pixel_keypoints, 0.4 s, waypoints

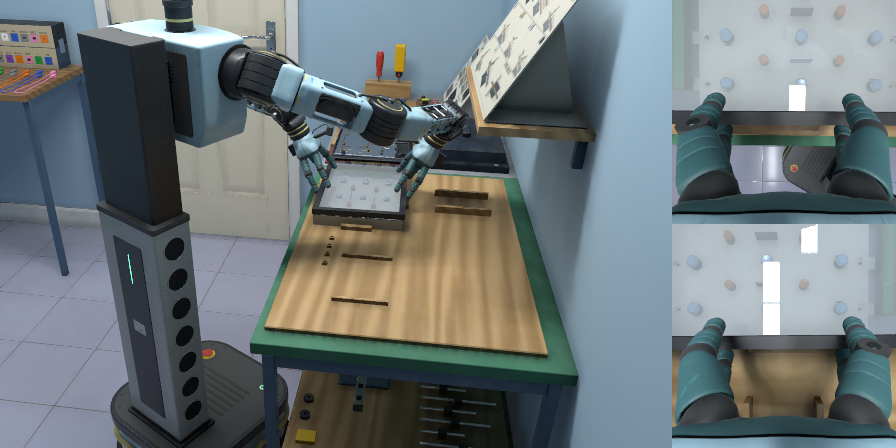R 190 -118 1720, -50 73 46, 12 -46 88, 112, tips 19 -66 131, 19 67 131, -19 67 131, -19 -66 130. L -32 -133 1743, 47 80 36, -13 47 -87, 112, tips 19 66 131, 19 -66 131, -19 -67 131, -19 66 131. Base. Camera 777, 2 -88 -47

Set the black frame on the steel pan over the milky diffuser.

R590389504564454503566425503i500500500m500493503r500507503 L468378502485446502492418501t500500500i500500500m500503501r500499500
